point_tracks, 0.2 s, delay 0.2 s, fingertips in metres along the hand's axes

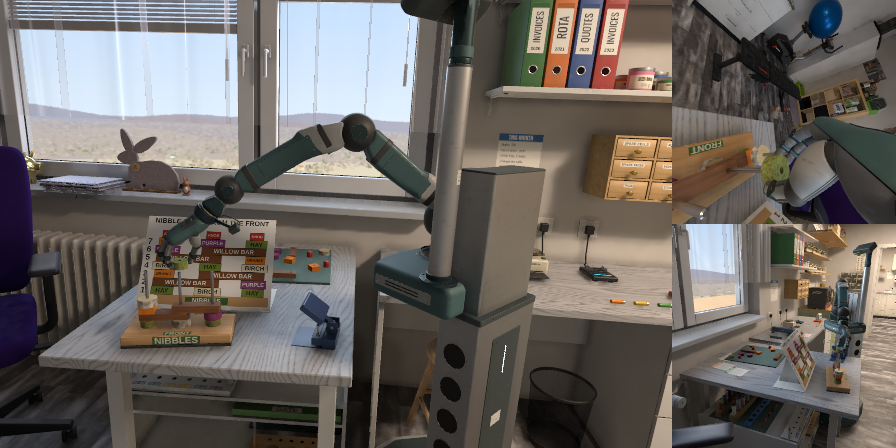R -413 98 1131, -27 80 53, -82 10 -56, 33, tips 15 22 124, 24 70 126, 6 70 125. Base. Camera 1341, 4 -97 -23
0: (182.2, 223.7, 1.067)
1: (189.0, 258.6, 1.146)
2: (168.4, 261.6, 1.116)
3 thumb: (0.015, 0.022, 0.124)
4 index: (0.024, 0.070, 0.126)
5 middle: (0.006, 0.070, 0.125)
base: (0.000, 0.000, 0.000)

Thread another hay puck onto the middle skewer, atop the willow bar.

0: (179.5, 227.4, 1.071)
1: (185.3, 263.3, 1.144)
2: (170.3, 265.5, 1.124)
3 thumb: (0.017, 0.038, 0.121)
4 index: (0.023, 0.061, 0.124)
5 middle: (0.006, 0.063, 0.123)
